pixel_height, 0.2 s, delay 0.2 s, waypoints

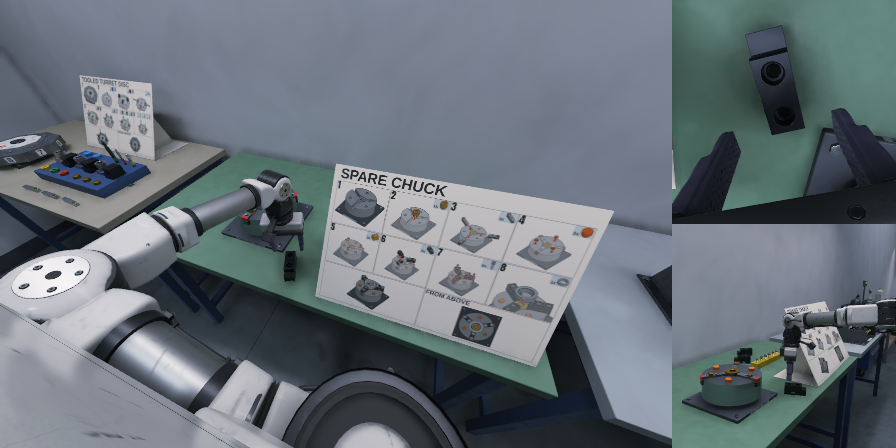R -147 529 446, 0 100 0, -100 0 -5, 72. Base. Camera 614, 0 70 72, 100 0 0

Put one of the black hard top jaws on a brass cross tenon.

R287247082500500500480 B500500500
